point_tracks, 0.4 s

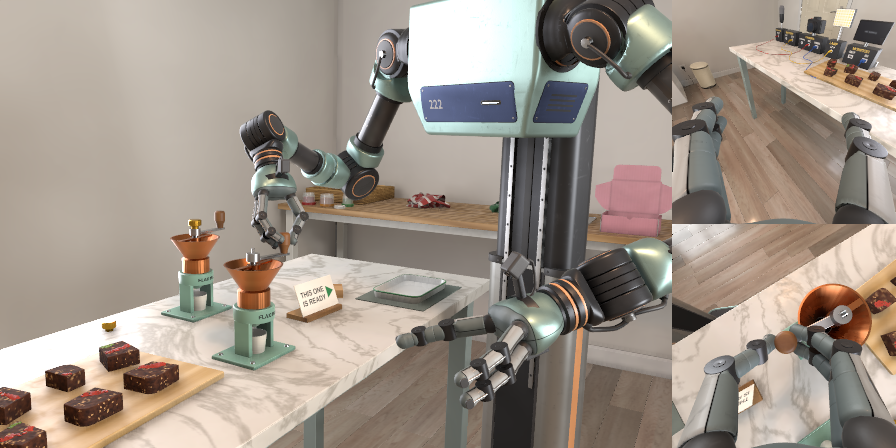R -98 26 1163, 22 91 -36, -89 3 -46, 14, tips 0 -16 145, 12 14 146, -12 17 147. L 109 148 666, -91 33 -24, -30 -13 94, 126, tips 0 75 145, 12 -74 147, -12 -74 147. Base. Camera 422, 1 -99 -16
0: (272.0, 180.8, 1.207)
1: (291.7, 236.3, 1.171)
2: (275.1, 237.0, 1.155)
3: (0.000, -0.016, 0.145)
4: (0.012, 0.014, 0.146)
5: (-0.012, 0.017, 0.147)
10: (528.5, 319.6, 0.695)
11: (408.1, 339.0, 0.735)
12: (470.2, 385.7, 0.597)
13: (0.000, 0.075, 0.145)
14: (0.012, -0.074, 0.147)
15: (-0.012, -0.074, 0.147)
base: (0.000, 0.000, 0.000)

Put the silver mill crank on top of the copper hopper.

0: (262.3, 180.6, 1.208)
1: (282.8, 235.6, 1.176)
2: (273.8, 236.3, 1.164)
3: (0.000, 0.004, 0.136)
4: (0.012, 0.000, 0.141)
5: (-0.012, 0.000, 0.140)
10: (528.8, 319.9, 0.695)
11: (408.3, 339.3, 0.734)
12: (470.5, 386.1, 0.596)
